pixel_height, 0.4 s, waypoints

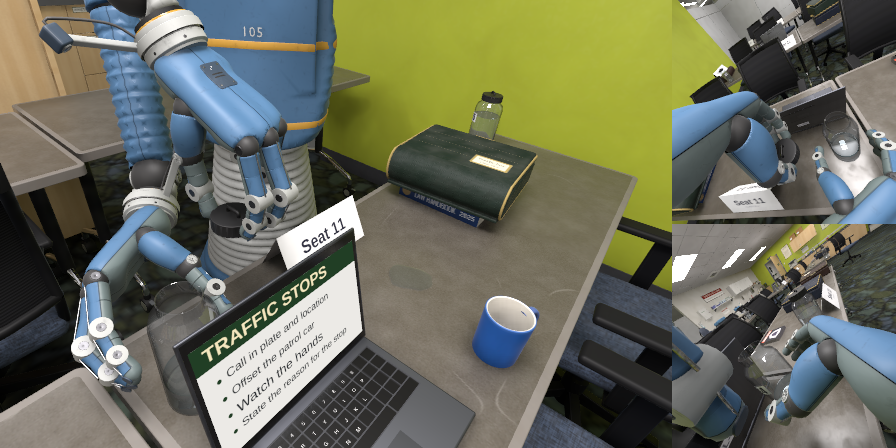R -191 457 369, 70 42 -57, -63 0 -77, 121, tips 26 1 198, 37 148 200, 7 148 200, -22 149 194. L -129 326 488, -1 100 -1, -91 0 42, 56, tips 27 -33 198, 42 -114 199, 11 -116 199, -18 -69 90. Camera 559, 4 57 82, 100 -7 0

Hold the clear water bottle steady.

R188346096500502501500t499500500i500500500m500500500r500500500 L230204247500500500485t501474495i498513497m500513496r500500500
